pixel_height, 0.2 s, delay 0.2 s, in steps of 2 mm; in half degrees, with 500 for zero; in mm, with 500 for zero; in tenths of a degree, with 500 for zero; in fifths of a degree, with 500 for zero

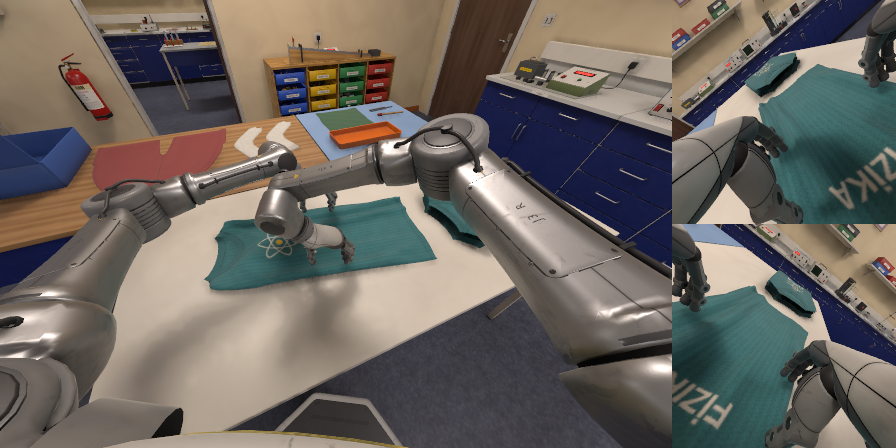R -20 526 377, 0 100 0, 98 0 21, 74, tips 11 5 134, 24 96 136, 7 96 136, -11 97 132. L -64 527 582, 0 100 0, -98 1 -21, 75, tips 11 -5 134, 25 -97 136, 7 -97 135, -12 -97 131. Base. Head 6 46. Camera 1379, 0 72 69, 100 0 0

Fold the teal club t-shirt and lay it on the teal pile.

R328257422500500500499t500500500i500500500m500500500r500500500 L317209422500500500499t500500500i500501499r500500500 B500500500
